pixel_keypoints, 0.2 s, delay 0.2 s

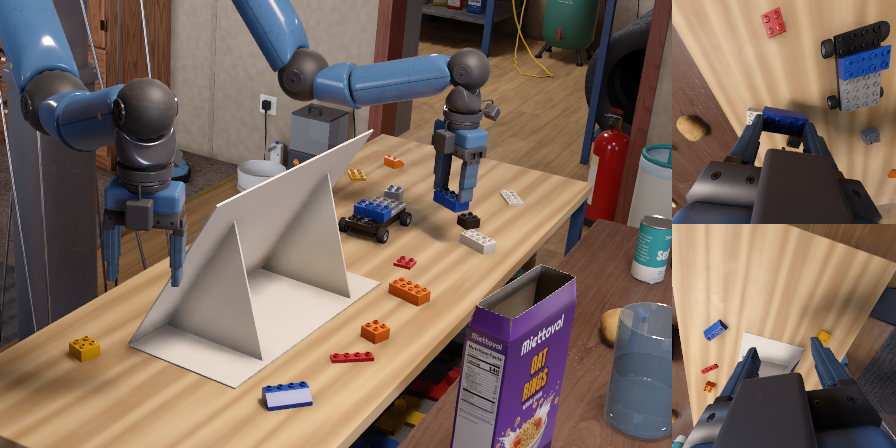R -250 62 1450, -7 92 39, -100 -8 2, 73. L 213 -63 2012, -8 91 40, -57 -37 74, 57. Base. Camera 1687, 7 -92 -39

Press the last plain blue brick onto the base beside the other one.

R310442500 L623353500604437498627457502 B510449539
